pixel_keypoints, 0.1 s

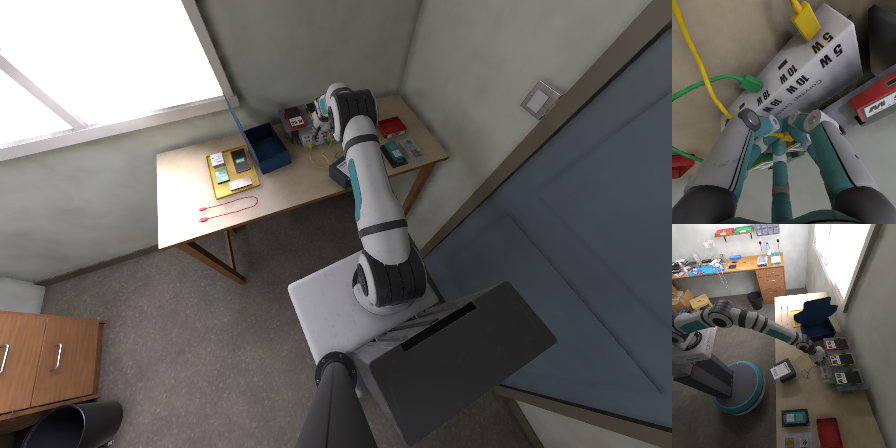R -63 -481 1097, -9 -14 99, -17 -97 -15, 11, tips 0 -13 144, 9 -6 143, 11 6 144, -13 7 144, -10 -7 143. Base. Camera 1692, 0 -46 -89

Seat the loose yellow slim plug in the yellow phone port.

R487339501486353499486348501t500506497i493505495m490495494r512495493l508506495 B500500500
